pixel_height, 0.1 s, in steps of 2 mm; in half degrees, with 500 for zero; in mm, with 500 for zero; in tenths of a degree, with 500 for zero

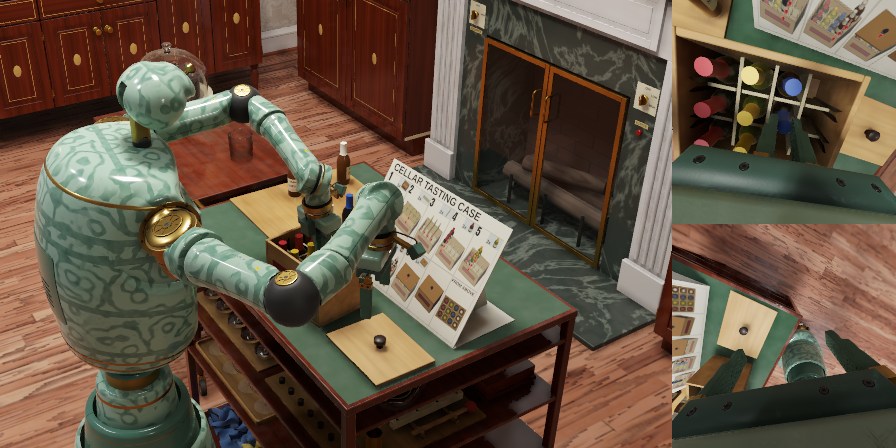R 78 1032 1451, -1 100 0, -34 0 -94, 110. L -28 1154 1792, 10 99 8, 63 0 -78, 18. Base. Camera 2072, 0 51 86, 100 0 0

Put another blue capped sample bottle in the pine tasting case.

R375294520 L323252458500500500515 B500500500
